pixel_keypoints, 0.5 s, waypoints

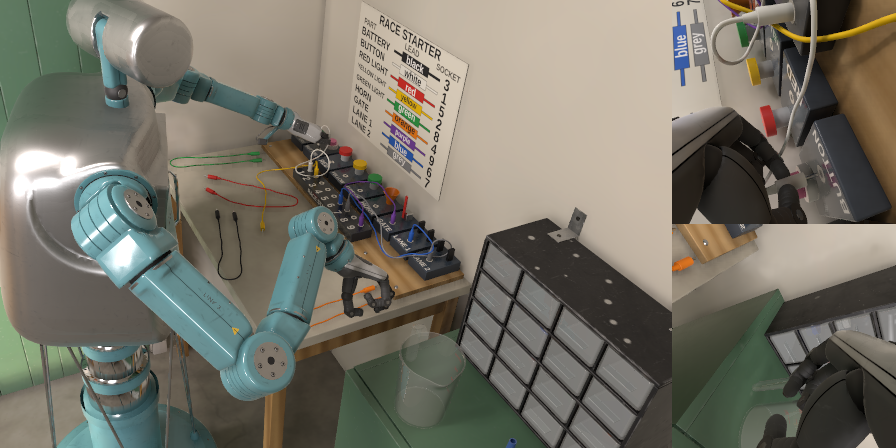R 65 179 1252, 8 97 21, 92 -15 36, 12, tips 18 28 107, 17 66 108, 6 44 75. L -43 -255 1955, 41 9 91, -85 -33 41, 1, tips 17 -34 106, 19 -55 108, 6 -45 63. Base. Camera 994, 9 -81 -58

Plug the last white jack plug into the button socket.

R528547500524639499540634501t500499500i500500500 L467365503483377502486379504t500494498i501507496m500501501 B500500500
